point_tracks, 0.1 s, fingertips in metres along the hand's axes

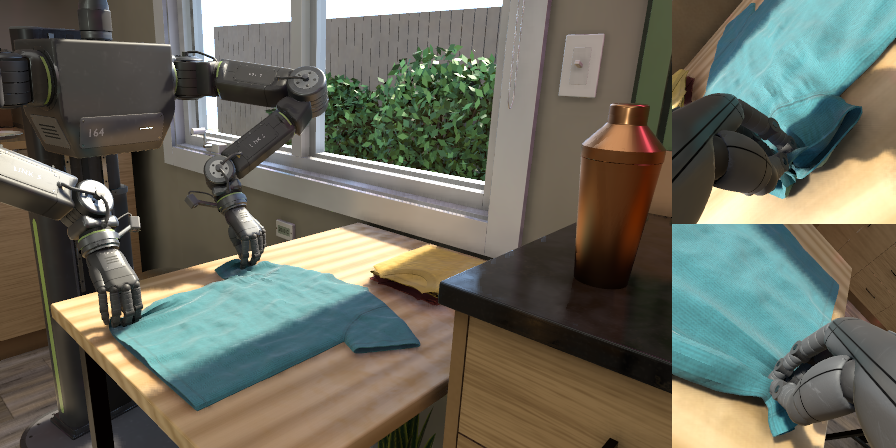R -347 156 885, -1 96 29, 69 22 -69, 0, tips 16 43 100, 19 51 105, 4 46 104, -10 43 102, -23 45 92. L -199 84 1139, -2 96 29, -69 -22 68, 0, tips 12 -50 97, 20 -47 105, 3 -45 104, -10 -42 102, -24 -43 92. Base. Camera 421, 2 -96 -28
0: (119.0, 248.6, 0.851)
1: (124.0, 314.5, 0.892)
2: (129.1, 318.6, 0.878)
3 thumb: (0.016, 0.043, 0.100)
4 index: (0.019, 0.051, 0.105)
5 middle: (0.004, 0.046, 0.104)
6 ring: (-0.010, 0.043, 0.102)
7 little: (-0.023, 0.045, 0.092)
10: (240.5, 208.1, 1.104)
11: (239.7, 260.8, 1.145)
12: (245.0, 263.4, 1.132)
13 thumb: (0.012, -0.050, 0.097)
14 index: (0.020, -0.047, 0.105)
15 middle: (0.003, -0.045, 0.104)
16 ring: (-0.010, -0.042, 0.102)
17 little: (-0.024, -0.043, 0.092)
base: (0.000, 0.000, 0.000)

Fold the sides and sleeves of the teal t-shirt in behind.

0: (121.7, 248.1, 0.847)
1: (124.7, 313.0, 0.892)
2: (129.8, 317.6, 0.878)
3 thumb: (0.017, 0.065, 0.084)
4 index: (0.016, 0.029, 0.095)
5 middle: (0.004, 0.037, 0.100)
7 little: (-0.023, 0.044, 0.092)
10: (241.4, 203.2, 1.098)
11: (240.2, 256.0, 1.141)
12: (245.6, 258.6, 1.128)
13 thumb: (0.017, -0.066, 0.086)
14 index: (0.016, -0.028, 0.096)
15 middle: (0.004, -0.036, 0.100)
16 ring: (-0.010, -0.041, 0.102)
17 little: (-0.023, -0.043, 0.092)
